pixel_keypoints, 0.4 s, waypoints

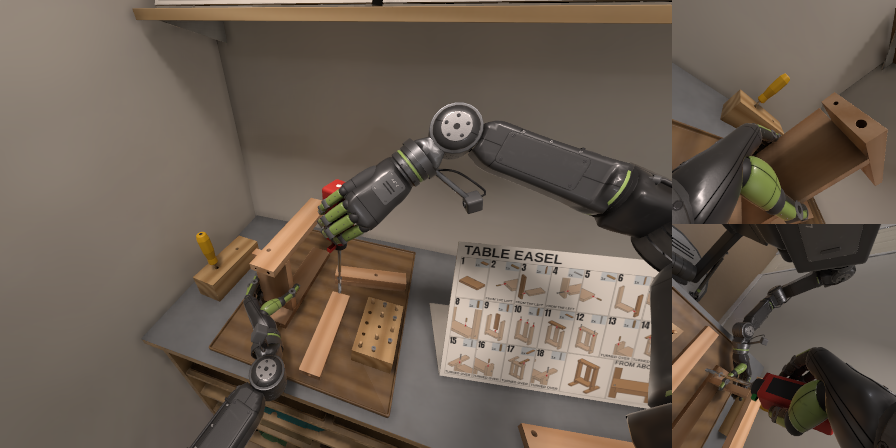R 11 2 473, -53 30 79, -57 57 -59, 36, tips 15 21 124, 21 72 125, 4 71 125, -13 69 122, -28 68 109. L -148 145 683, 40 -57 72, 92 25 -31, 86, tips 15 5 124, 21 -104 125, 4 -88 127, -13 -93 123, -29 -96 107. Base. Head -13 38. Camera 633, 0 -79 -61

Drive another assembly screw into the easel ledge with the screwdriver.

R458374411445421436424438459t502540485i499476493m501489496r501493498l500498500 L411643501456593504425576497t499447497i500521504m500513498r501508500l500507503 B500500500
